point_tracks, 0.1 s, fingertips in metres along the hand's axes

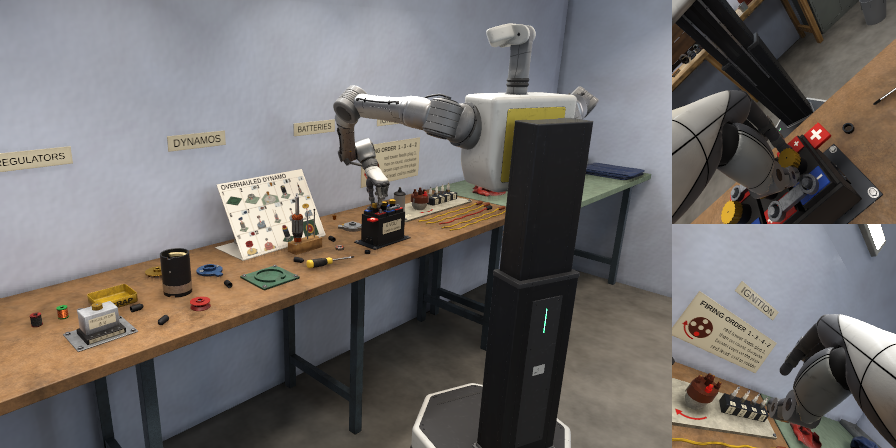R 595 -259 2304, -23 48 85, -23 -87 43, 18, tips 15 26 134, 16 75 135, 7 46 79, -11 43 71. L 159 -80 2149, 0 95 31, -55 -26 80, 8, tips 16 -34 134, 16 -69 135, 7 -49 68, -11 -47 60. Base. Camera 1538, 1 -95 -30
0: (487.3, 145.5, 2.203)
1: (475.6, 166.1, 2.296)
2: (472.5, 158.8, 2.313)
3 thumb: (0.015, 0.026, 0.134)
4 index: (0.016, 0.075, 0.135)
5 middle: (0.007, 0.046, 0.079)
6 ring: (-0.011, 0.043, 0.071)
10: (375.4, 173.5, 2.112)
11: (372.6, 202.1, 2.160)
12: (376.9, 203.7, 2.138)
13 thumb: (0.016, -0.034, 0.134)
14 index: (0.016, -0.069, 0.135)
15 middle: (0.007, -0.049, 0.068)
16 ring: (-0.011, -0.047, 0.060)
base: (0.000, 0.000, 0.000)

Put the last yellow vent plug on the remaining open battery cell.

3 thumb: (0.015, 0.027, 0.134)
5 middle: (0.007, 0.047, 0.080)
10: (375.7, 173.6, 2.113)
11: (374.6, 202.5, 2.159)
12: (375.1, 203.8, 2.140)
13 thumb: (0.017, -0.054, 0.127)
14 index: (0.020, -0.047, 0.127)
15 middle: (0.007, -0.048, 0.068)
16 ring: (-0.011, -0.046, 0.061)
